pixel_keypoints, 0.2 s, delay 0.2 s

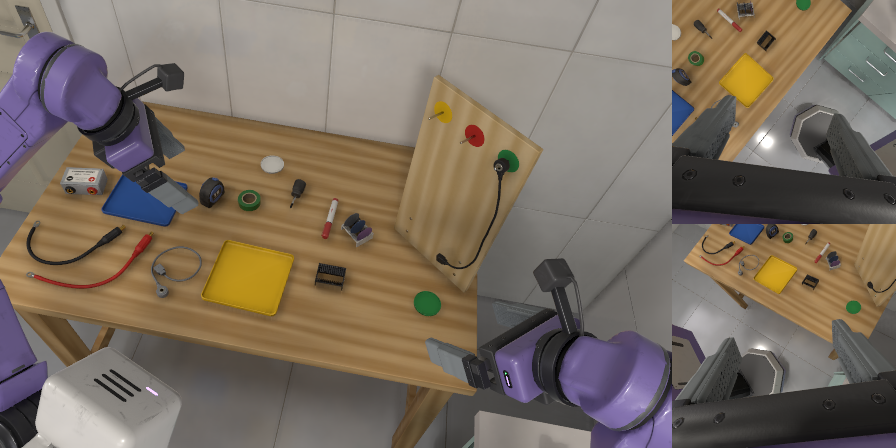R 160 128 618, -42 -4 90, 85 -35 39, 94. L -221 -69 736, 34 42 84, 33 79 -52, 94. Base. Camera 1157, 7 -60 -80

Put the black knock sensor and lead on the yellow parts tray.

R715700502597691502670629502 L285351501351471501337383501 B611498482
